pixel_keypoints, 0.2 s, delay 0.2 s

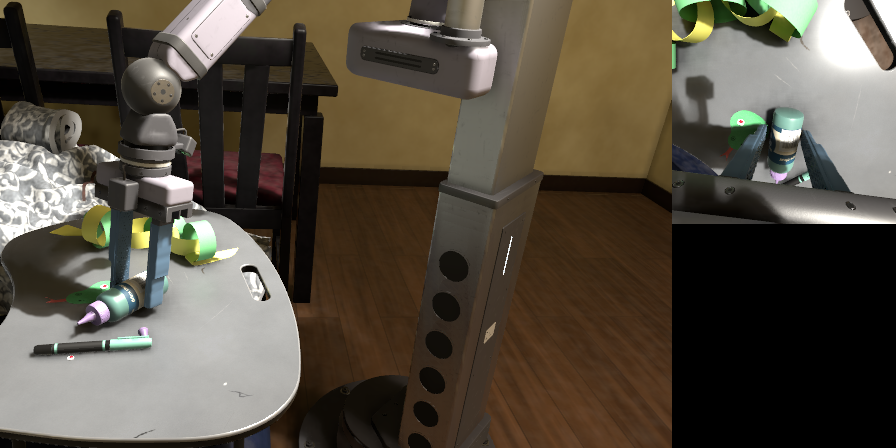R -273 90 809, -16 95 28, 86 27 -43, 54. Camera 1108, 8 -90 -42

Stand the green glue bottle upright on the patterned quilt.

R308472502283586499320609502
